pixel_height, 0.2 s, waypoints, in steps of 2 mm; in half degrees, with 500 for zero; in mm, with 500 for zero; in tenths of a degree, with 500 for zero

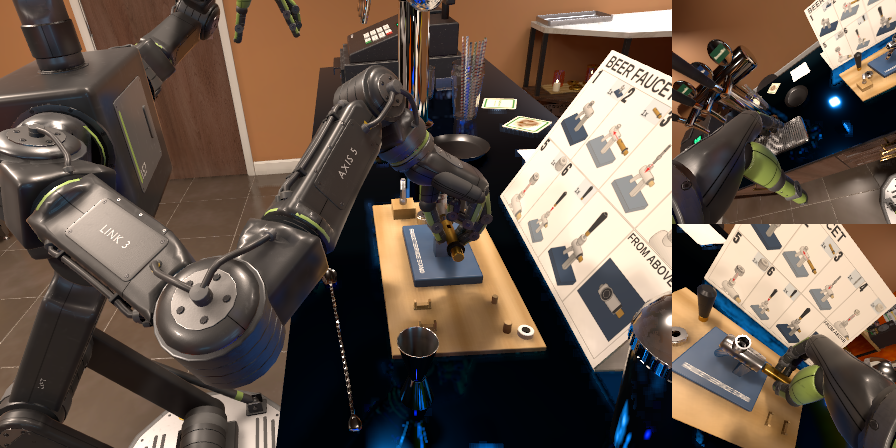R 130 358 534, 0 100 -3, 100 0 1, 11, tips 15 34 124, 24 60 125, 6 60 125, -10 42 56, -22 42 51. L -152 156 999, 0 100 0, -99 0 -14, 96, tips 15 12 123, 21 -106 124, 4 -106 125, -13 -107 122, -28 -104 102. Base. Camera 1406, -4 53 85, 100 8 0

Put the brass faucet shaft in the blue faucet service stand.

R449229524500500500489t501513496i499494498m500493497r500500500l501499500 L266033625500500500500 B500500500
